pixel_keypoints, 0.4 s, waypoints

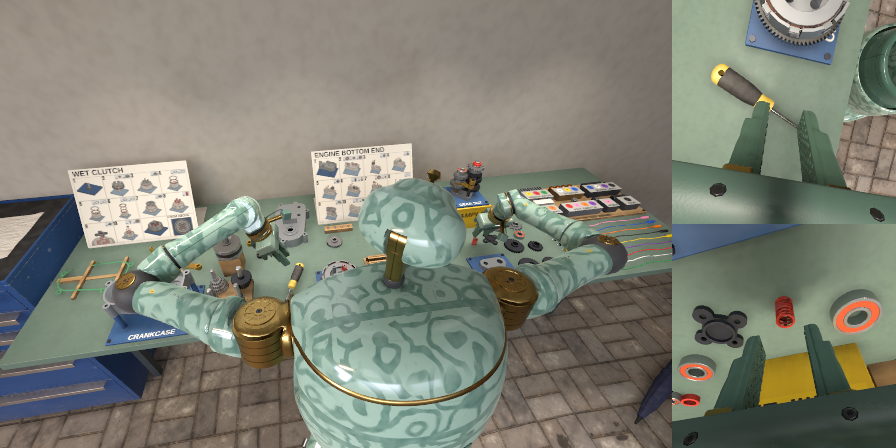R 545 34 1152, -3 48 88, -99 11 -10, 34. L -154 102 929, 41 63 66, 15 66 -74, 25. Base. Camera 865, -1 -75 -67

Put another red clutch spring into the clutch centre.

R653498528645519526632521526 L426512500 B500500500
